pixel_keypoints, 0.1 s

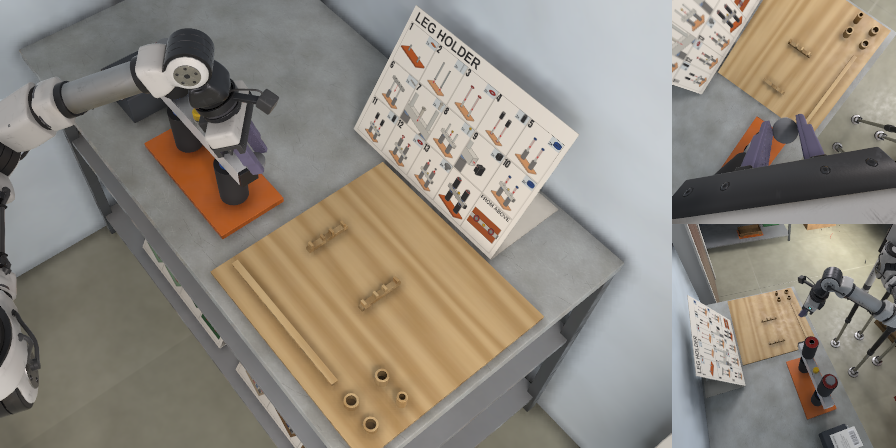R -127 -108 1224, 34 54 77, -7 83 -56, 33. Camera 2039, 0 -55 -83

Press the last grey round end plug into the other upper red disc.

R372275503408336501405366505
